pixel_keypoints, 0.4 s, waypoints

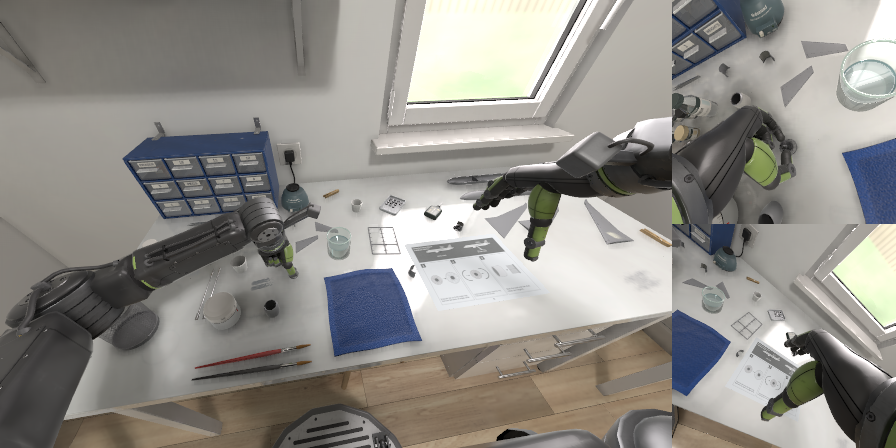R 276 3 368, 0 74 67, -15 -67 73, 96, tips 15 -12 123, 21 106 124, 4 106 125, -13 107 122, -28 104 102. L -115 124 583, 24 87 43, 38 32 -87, 8, tips 18 -30 107, 18 -62 108, 7 -44 67, -10 -41 60, -21 -41 54. Base. Camera 500, 0 -74 -68

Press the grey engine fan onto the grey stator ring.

R712399500 L440512505456574511455568499t500498498i500505498m500500500r500500500l500500500 B500500500
